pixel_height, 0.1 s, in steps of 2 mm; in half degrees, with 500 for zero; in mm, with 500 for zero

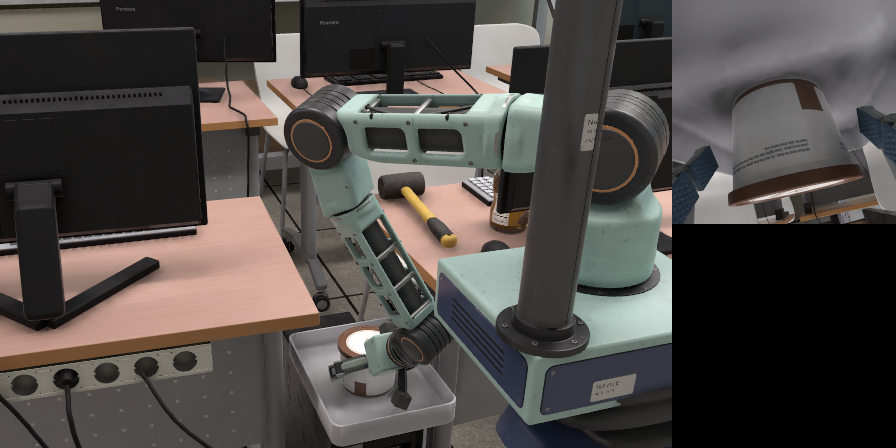R 72 784 1126, -25 68 69, -94 0 -34, 138. Camera 1339, 0 40 91, 100 -1 0

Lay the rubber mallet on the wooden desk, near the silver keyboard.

R372349298495501498500
